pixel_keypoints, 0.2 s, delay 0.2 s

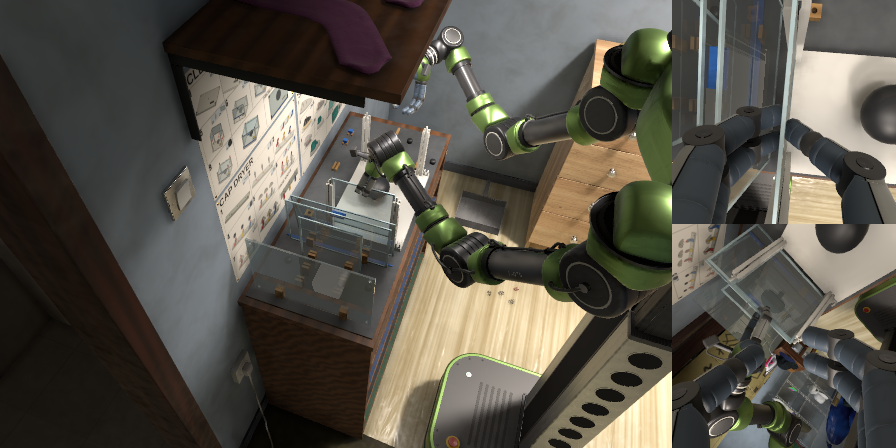R 196 -347 1504, -37 92 16, 78 21 60, 30, tips 0 -24 145, 12 23 147, -12 23 146. L 80 -103 1485, -31 59 75, 36 -66 67, 0, tips 0 7 145, 12 -7 146, -12 -7 146. Base. Camera 2105, 0 -65 -76

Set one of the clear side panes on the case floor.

R581266500t500500500i500500500m500500500 L541416514527452515524460512t500480490i500519490m500522488 B500500500
